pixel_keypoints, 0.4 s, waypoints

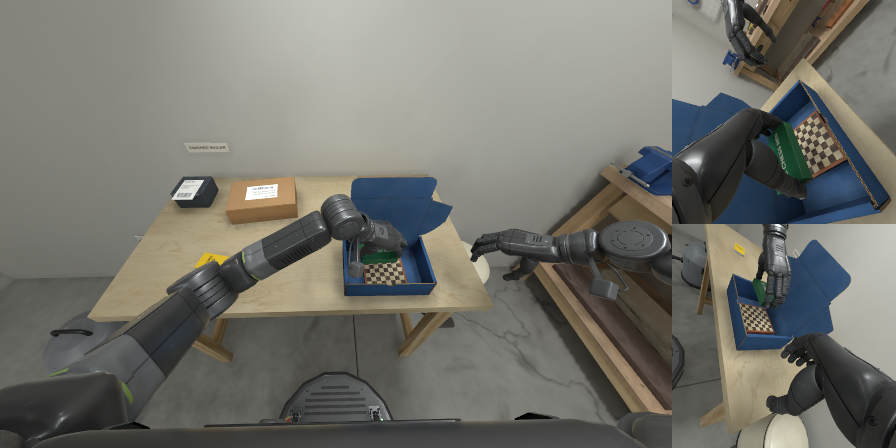R 382 104 550, -11 59 80, -77 -56 31, 64, tips 15 7 124, 21 86 125, 4 86 125, -13 87 121, -28 89 109. L 117 83 612, 0 47 88, -100 7 -3, 96, tips 15 10 123, 21 -104 125, 4 -101 125, -12 -101 122, -28 -98 105. Base. Head -1 48. Camera 1480, 0 -67 -74

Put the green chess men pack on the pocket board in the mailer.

R692522500668577502638547498t500500500i500499500m500500500r500499500l500500500 L562516504534544508570542499t499486503i500506502m500507500r500504501l500499499 B500500500
